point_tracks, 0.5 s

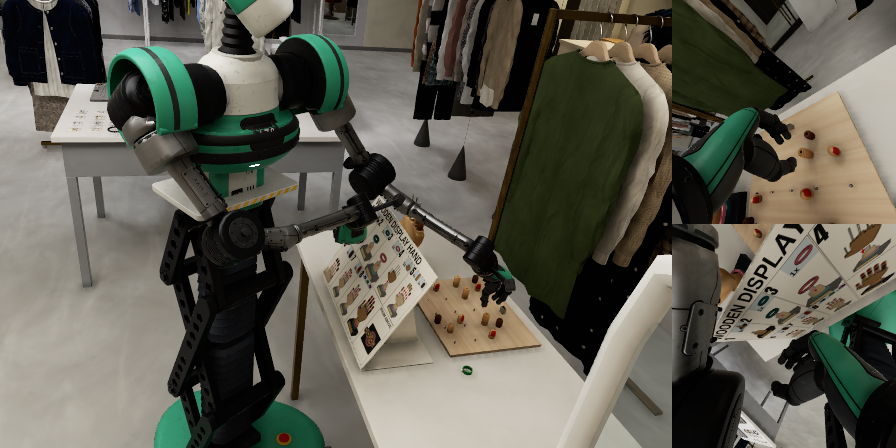R 29 -18 1446, -33 -38 87, 19 87 45, 28, tips 15 25 124, 21 69 125, 4 68 125, -12 69 122, -28 71 109. L 417 206 1461, -12 78 61, -87 22 -45, 29, tips 15 -25 124, 24 -69 125, 6 -69 125, -10 -40 66, -21 -39 59. Base. Camera 937, 10 -87 -48
0: (362.8, 234.1, 1.342)
1: (344.4, 208.2, 1.435)
2: (347.7, 224.0, 1.457)
3: (0.015, 0.025, 0.124)
4: (0.021, 0.069, 0.125)
5: (0.004, 0.068, 0.125)
6: (-0.012, 0.069, 0.122)
7: (-0.028, 0.071, 0.109)
10: (504.1, 267.0, 1.388)
11: (483.5, 302.3, 1.450)
12: (496.8, 297.2, 1.472)
13: (0.015, -0.025, 0.124)
14: (0.024, -0.069, 0.125)
15: (0.006, -0.069, 0.125)
16: (-0.010, -0.040, 0.066)
17: (-0.021, -0.039, 0.059)
base: (0.000, 0.000, 0.000)

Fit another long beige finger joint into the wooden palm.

0: (362.6, 234.1, 1.342)
1: (344.2, 208.2, 1.435)
2: (347.5, 224.1, 1.457)
10: (502.1, 272.9, 1.397)
11: (482.1, 307.7, 1.460)
12: (495.2, 302.5, 1.482)
16: (-0.010, -0.040, 0.065)
17: (-0.021, -0.039, 0.060)
